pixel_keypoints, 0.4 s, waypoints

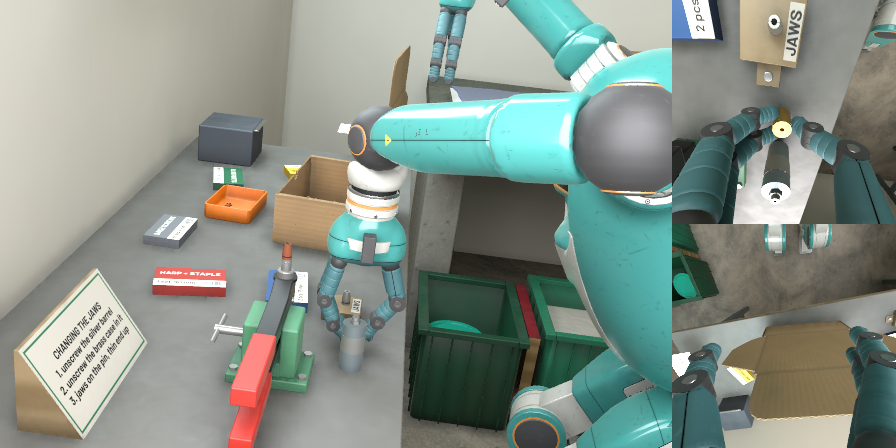R 178 -252 1280, -10 93 35, -23 32 -92, 126, tips 0 -75 146, 12 74 147, -12 74 147. L 24 123 964, -11 93 35, 99 11 3, 10, tips 0 15 145, 12 -13 147, -12 -11 146. Base. Camera 480, 10 -93 -35

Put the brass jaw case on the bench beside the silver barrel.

R621151500 L532503497539644497499638496t500509500i500490500m500489500
